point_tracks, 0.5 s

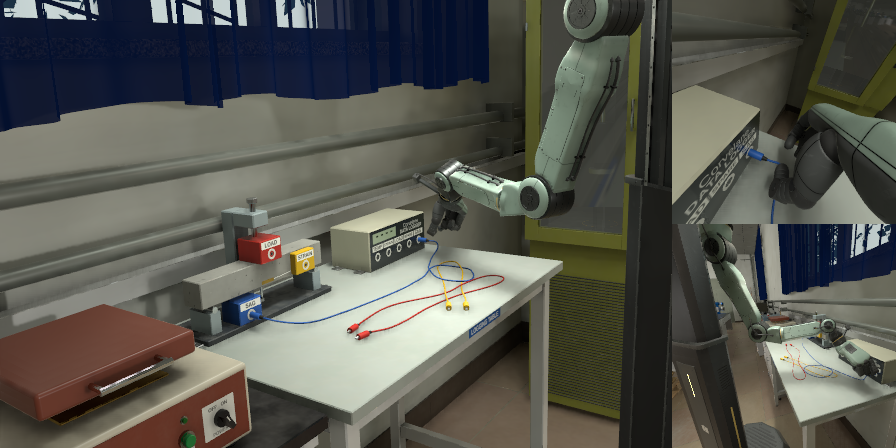R 307 29 1959, -27 85 44, 58 -22 78, 16, tips 22 32 128, 23 81 130, 8 52 90, -13 48 80. Base. Camera 1387, -6 -97 -22
0: (449.7, 198.1, 1.906)
1: (433.1, 233.9, 1.945)
2: (438.5, 231.2, 1.972)
3: (0.022, 0.032, 0.128)
4: (0.023, 0.081, 0.130)
5: (0.008, 0.052, 0.090)
6: (-0.013, 0.048, 0.080)
base: (0.000, 0.000, 0.000)

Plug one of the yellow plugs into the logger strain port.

0: (456.8, 197.3, 1.867)
1: (440.5, 234.9, 1.898)
2: (442.0, 230.9, 1.930)
6: (-0.013, 0.048, 0.079)
